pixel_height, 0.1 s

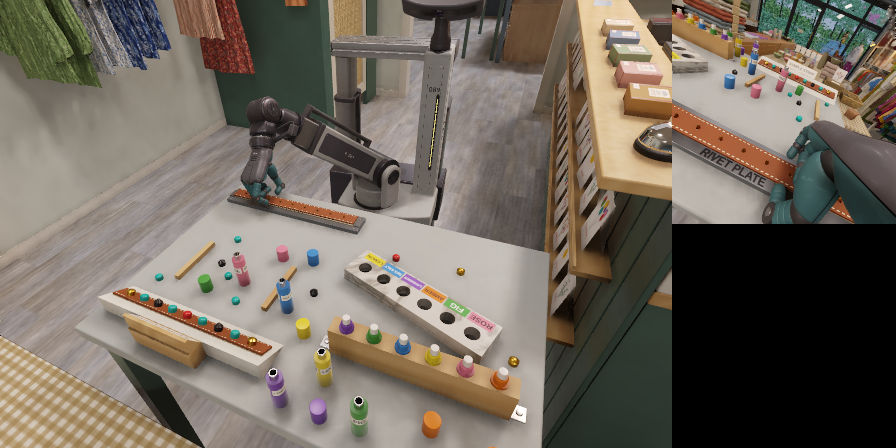R -193 565 824, 25 96 -12, -45 1 -89, 19, tips 17 21 105, 17 74 105, 6 36 87, -9 31 78, -18 32 70. Base. Camera 581, -3 62 78, 100 5 0

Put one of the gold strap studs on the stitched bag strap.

R272197025500500500499t500500500i501500500m500500500r500500499l500500501 B500500500
